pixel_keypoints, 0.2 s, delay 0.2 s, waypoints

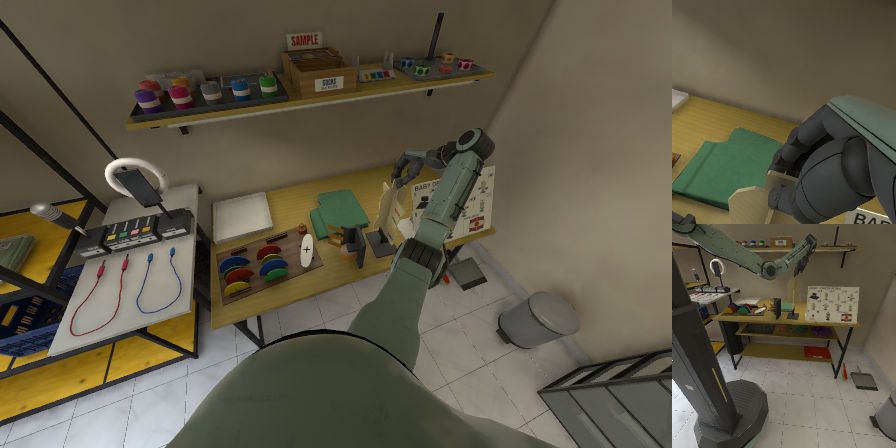R 222 -150 795, -39 64 66, -23 -77 60, 2, tips 18 46 149, 30 67 149, 9 68 150, -14 52 67. Base. Head -10 49. Camera 1679, 0 -65 -76

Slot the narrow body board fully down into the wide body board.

R583393502563441496559431505t501492500i500508500m500507500r500498505 B500500500
